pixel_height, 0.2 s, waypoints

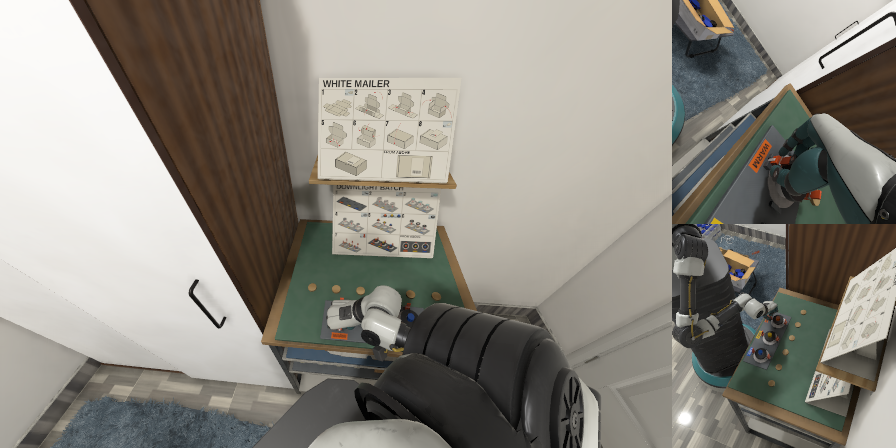R 0 706 304, -2 97 25, -100 -2 -3, 1, tips 17 32 124, 15 64 126, 6 33 85, -10 43 56, -22 41 51. Base. Head -43 42. Camera 754, -1 67 74, 100 2 0

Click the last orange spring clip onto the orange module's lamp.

R339325047500500500527t499484500i500513499m500508490r500498505l501498505 B500500500
